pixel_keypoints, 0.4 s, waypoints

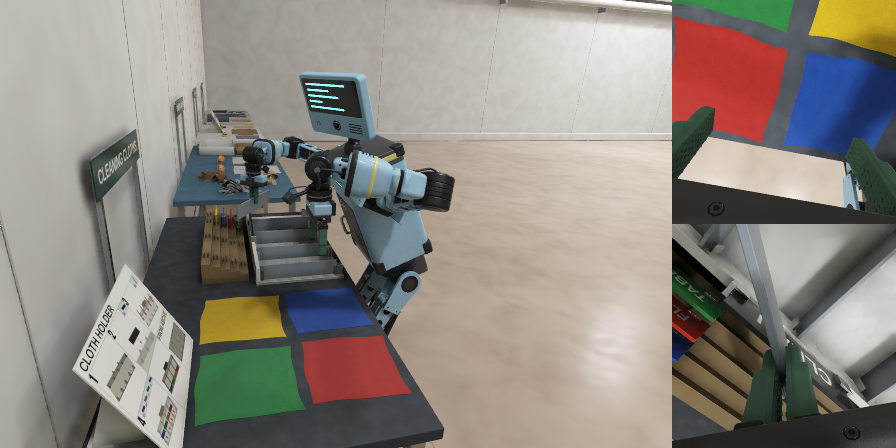R -367 -104 1852, -4 94 34, 95 14 -27, 5. L -51 48 1126, -4 94 34, -24 -34 91, 110. Base. Camera 743, 4 -94 -34

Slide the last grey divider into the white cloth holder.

R429414578429450577430451577 L482462500476512500486539500 B500500500
